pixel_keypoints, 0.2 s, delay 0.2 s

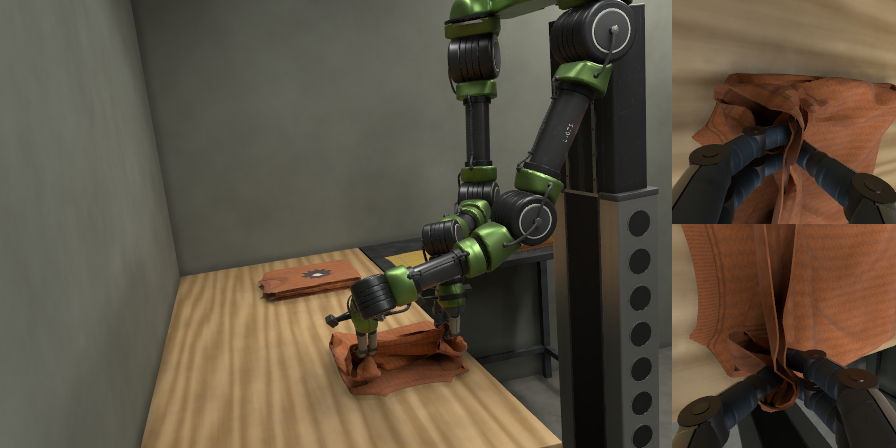R 257 251 1374, 2 81 59, -23 -57 79, 0, tips 0 -8 145, 12 5 147, -12 4 147. L 63 283 1339, 3 81 59, -22 -57 79, 0, tips 0 12 146, 12 -4 146, -12 -4 148. Base. Camera 646, -12 -97 -20

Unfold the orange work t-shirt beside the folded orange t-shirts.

R604548526604616512601609513t500535476i500473483m500472482 L518570527520632514523640513t500465477i500526484m500530481 B500500500
